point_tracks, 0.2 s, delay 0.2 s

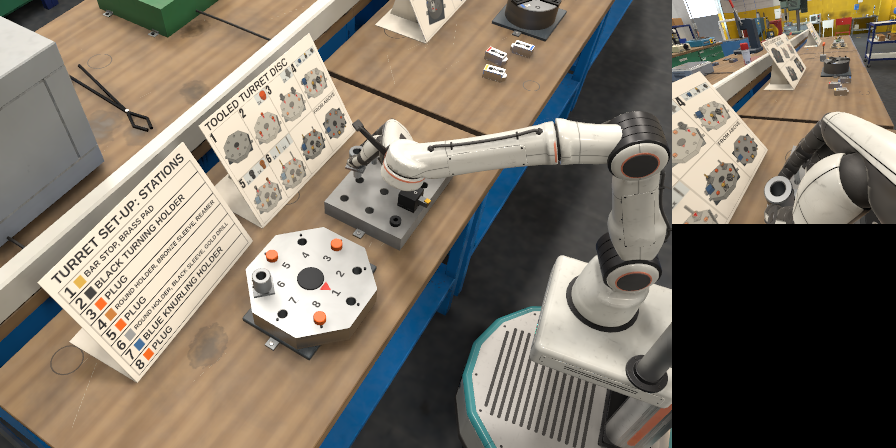R 56 -168 1498, -54 20 82, 54 -66 52, 18, tips 20 39 176, 21 93 178, 10 64 89, -15 61 79, -31 59 72. Base. Camera 1223, -1 -62 -78
0: (389.4, 136.9, 1.400)
1: (354.1, 157.3, 1.488)
2: (362.5, 147.7, 1.508)
3: (0.020, 0.039, 0.176)
4: (0.021, 0.093, 0.178)
5: (0.010, 0.064, 0.089)
6: (-0.015, 0.061, 0.079)
7: (-0.031, 0.059, 0.072)
base: (0.000, 0.000, 0.000)

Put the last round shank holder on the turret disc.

0: (386.9, 133.2, 1.387)
1: (350.3, 159.0, 1.464)
2: (352.8, 152.2, 1.478)
3: (0.025, 0.069, 0.166)
4: (0.026, 0.062, 0.167)
7: (-0.030, 0.059, 0.072)
